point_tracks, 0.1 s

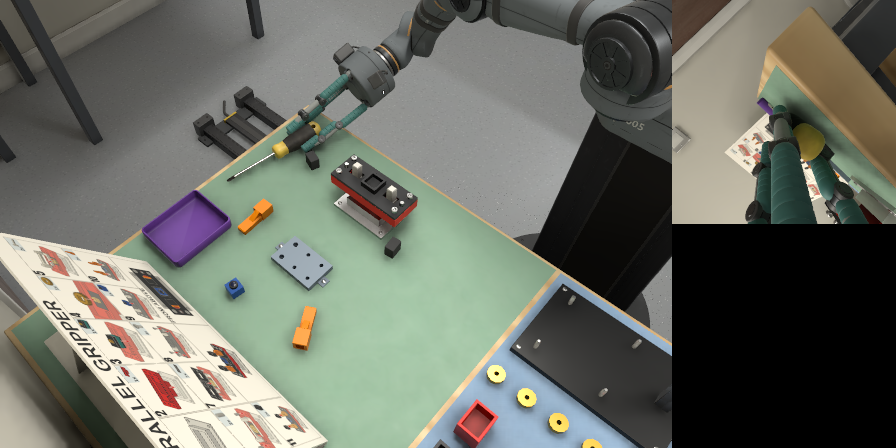R -70 -168 1075, -76 65 -5, 27 39 88, 40. Base. Camera 809, -3 -57 -82
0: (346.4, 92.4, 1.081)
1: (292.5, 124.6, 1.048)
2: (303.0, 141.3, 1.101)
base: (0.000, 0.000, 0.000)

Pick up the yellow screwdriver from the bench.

0: (346.4, 93.0, 1.082)
1: (293.0, 126.0, 1.051)
2: (302.7, 141.3, 1.100)
